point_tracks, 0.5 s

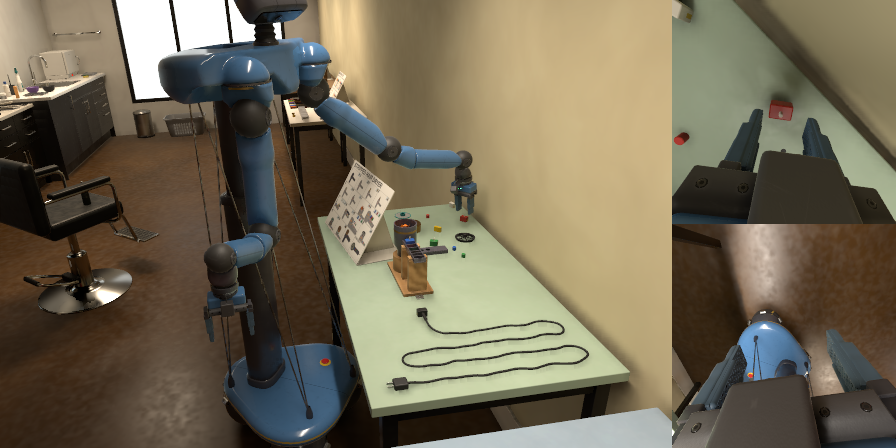R -278 288 1370, 5 91 40, -97 14 -19, 94. L 539 -62 2153, 15 87 47, 66 27 -70, 48. Base. Camera 886, -5 -92 -40
0: (224.8, 292.4, 1.322)
1: (252.3, 327.5, 1.381)
2: (209.1, 335.0, 1.359)
10: (462.8, 182.2, 2.096)
11: (470.6, 210.2, 2.129)
12: (457.0, 206.2, 2.177)
base: (0.000, 0.000, 0.000)

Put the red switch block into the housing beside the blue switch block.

0: (224.9, 292.5, 1.322)
1: (252.4, 327.5, 1.381)
2: (209.1, 335.0, 1.359)
10: (462.1, 184.2, 2.103)
11: (470.1, 211.9, 2.137)
12: (456.4, 208.0, 2.184)
